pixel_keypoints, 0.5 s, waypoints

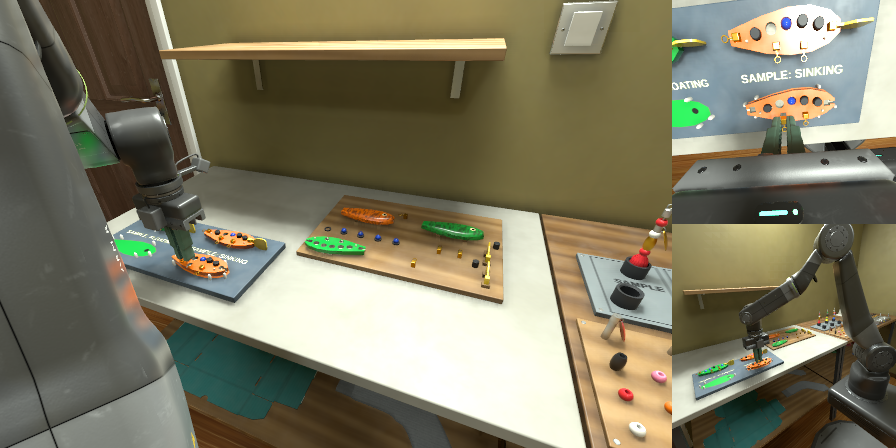R -286 54 617, 4 85 52, 92 18 -36, 7. Base. Camera 421, -3 -85 -53

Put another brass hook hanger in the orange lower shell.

R331464510347546507354549511 B500500500
